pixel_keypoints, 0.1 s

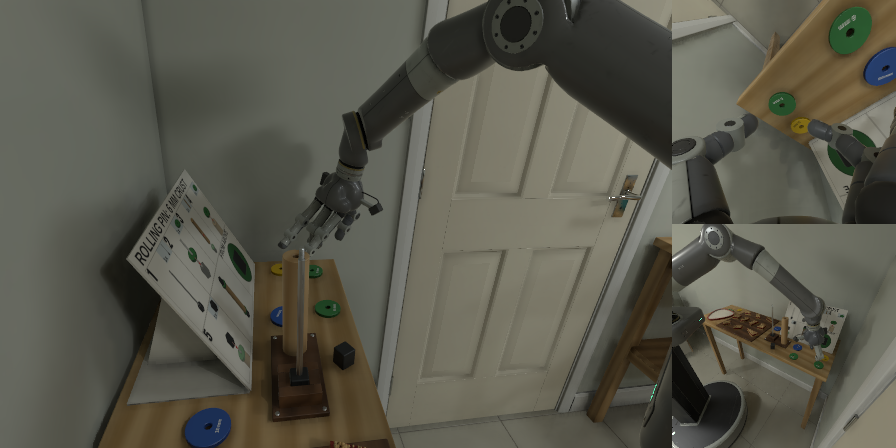R -18 38 926, -26 83 50, -63 25 -74, 58, tips 0 -43 169, 30 125 157, 0 38 166, -30 125 157. Camera 526, 5 -91 -41

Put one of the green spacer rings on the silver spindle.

R495477534490529530472543537t500501497i500501500m500501500r500501500
